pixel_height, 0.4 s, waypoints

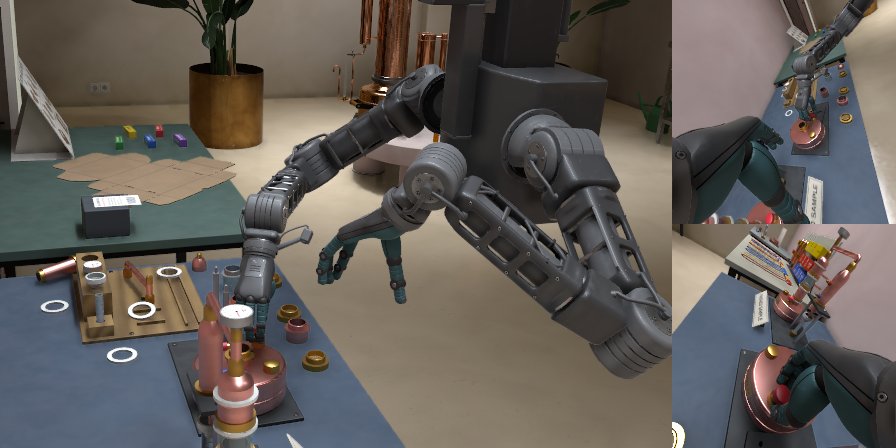R -107 746 1421, -1 100 0, -14 0 -99, 30, tips 15 24 124, 24 69 125, 7 70 126, -10 40 66. L 71 518 1149, 0 100 0, 82 0 -58, 96, tips 15 12 123, 21 -106 124, 4 -106 125, -13 -107 122. Base. Camera 851, 2 35 94, 100 -5 0

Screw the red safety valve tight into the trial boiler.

R257329106501411499501t499500500i500500500m500500500r500500500 L365283332
